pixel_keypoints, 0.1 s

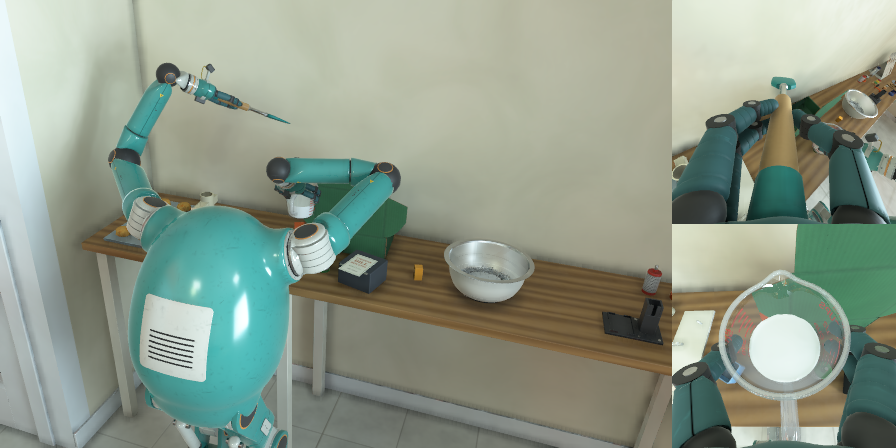R -115 -93 1898, 20 25 95, 96 15 -24, 94, tips 0 -56 146, 12 57 147, -12 54 147. L -325 -392 1921, 77 24 59, 56 19 -81, 11, tips 0 15 145, 12 -14 146, -12 -13 146. Base. Camera 1027, 3 -89 -45

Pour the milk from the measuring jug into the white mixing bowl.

R453437499449452498478458500t500536496i500471499m500471498 L367298499401319502399319497t500470482i500530482m500522490 B499494500
